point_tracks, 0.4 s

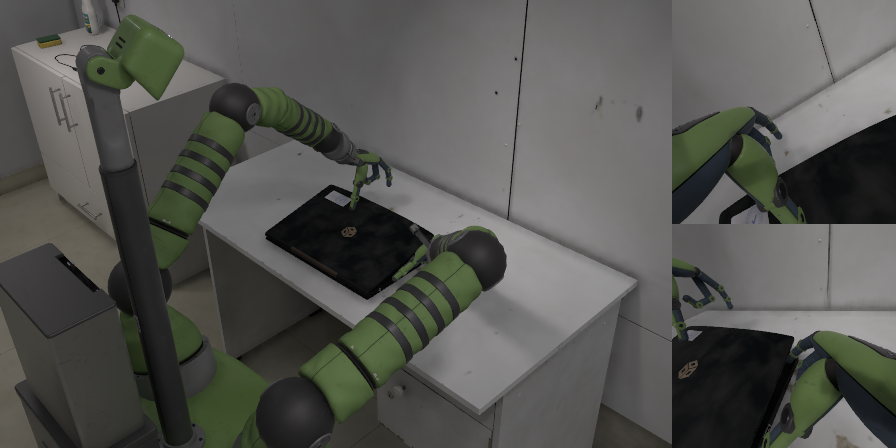R 190 98 1906, -48 43 76, 61 -46 64, 85, tips 16 -28 141, 15 110 144, 6 33 81. L 94 -80 2048, 14 80 58, -73 48 -49, 85, tips 15 28 141, 15 -110 144, 6 -34 81. Camera 1158, -5 -84 -54
0: (439.1, 242.6, 1.814)
1: (399.3, 272.8, 1.872)
2: (422.2, 252.2, 1.940)
3: (0.016, -0.028, 0.141)
4: (0.015, 0.110, 0.144)
5: (0.006, 0.033, 0.081)
10: (364.6, 155.2, 1.978)
11: (355.9, 202.4, 2.023)
12: (383.4, 184.3, 2.074)
13: (0.015, 0.028, 0.141)
14: (0.015, -0.110, 0.144)
15: (0.006, -0.034, 0.081)

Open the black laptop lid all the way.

0: (438.1, 249.3, 1.827)
1: (398.7, 279.0, 1.885)
2: (421.4, 258.4, 1.952)
3: (0.016, -0.027, 0.141)
10: (383.5, 167.6, 1.953)
11: (373.5, 214.8, 1.998)
12: (400.7, 196.5, 2.049)
13: (0.016, 0.027, 0.142)
14: (0.016, -0.110, 0.144)
